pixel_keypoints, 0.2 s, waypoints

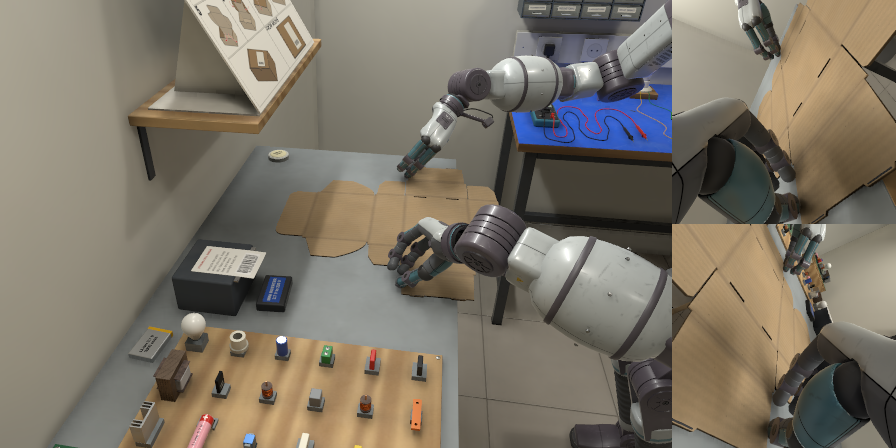R 185 -142 1390, -56 66 51, -34 38 -86, 15, tips 23 40 153, 30 75 155, 6 75 155. L 125 91 1036, -56 61 56, 0 68 -74, 14, tips 22 -41 153, 30 -75 155, 6 -75 154. Base. Camera 1467, -1 -84 -55

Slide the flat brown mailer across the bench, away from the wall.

R610365499580414501577421497t503498501i500500500m500501500 L607514501566583499564560503t503502501i499499500m500500500 B500500500
